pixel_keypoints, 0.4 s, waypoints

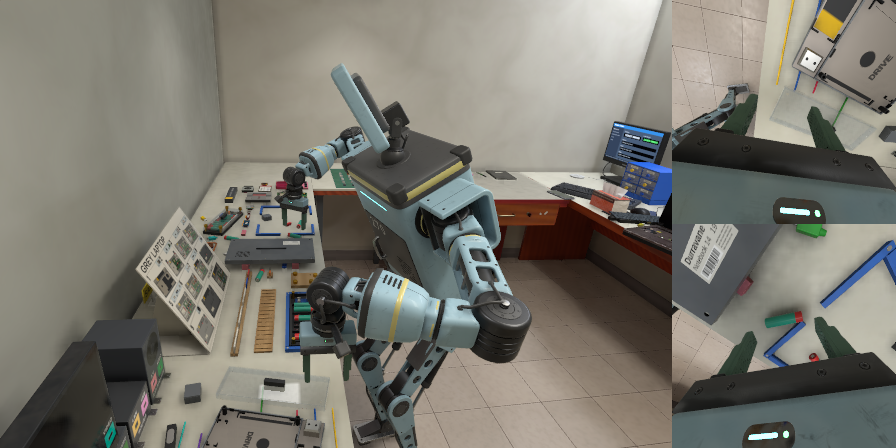R -176 2 1691, -4 92 38, -89 -21 41, 82. L -20 318 850, -3 92 39, -100 1 -10, 70. Base. Camera 1530, 4 -92 -39

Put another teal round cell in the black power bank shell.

R457462502468505502448498502 L491653500 B500500500
